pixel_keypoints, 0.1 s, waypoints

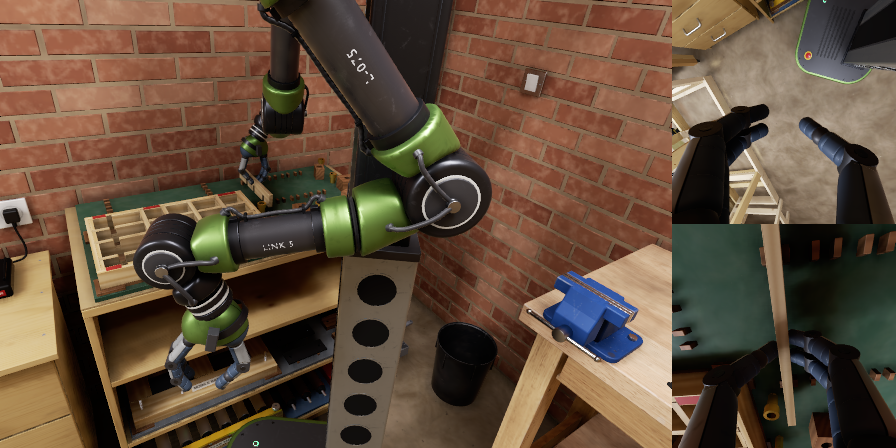R -271 -147 1437, -7 87 49, 85 -21 48, 5, tips 0 -12 144, 12 11 146, -12 11 146. L -200 236 658, -27 85 46, 96 19 21, 32, tips 0 25 145, 12 -24 146, -12 -24 146. Base. Camera 1513, 7 -87 -49

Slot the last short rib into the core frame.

R401357434400413438404412435t500529481i500474486m500475486 L380641499386732499352726499t500500500i500500500m500500500 B500500500
